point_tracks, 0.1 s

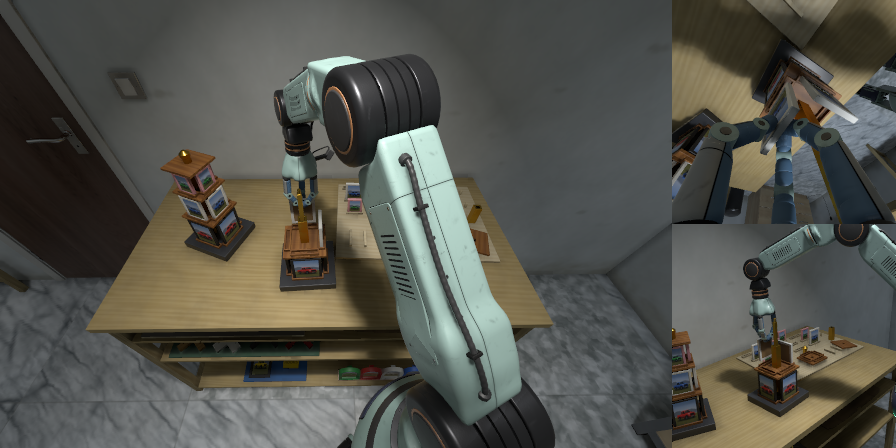R -91 -61 765, -1 76 65, 9 65 -75, 3, tips 0 -17 146, 5 3 146, -6 3 146. Base. Head -34 47. Camera 764, 0 -68 -73
0: (298.1, 161.0, 0.687)
1: (301.6, 198.1, 0.774)
2: (301.5, 203.1, 0.756)
3: (0.000, -0.017, 0.146)
4: (0.005, 0.003, 0.146)
5: (-0.006, 0.003, 0.146)
base: (0.000, 0.000, 0.000)
head: (-0.593, 0.826)

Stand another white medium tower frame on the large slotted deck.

0: (297.3, 163.8, 0.691)
1: (300.7, 200.3, 0.778)
2: (300.8, 205.6, 0.760)
3: (0.000, -0.001, 0.139)
4: (-0.014, -0.008, 0.132)
5: (0.012, -0.007, 0.133)
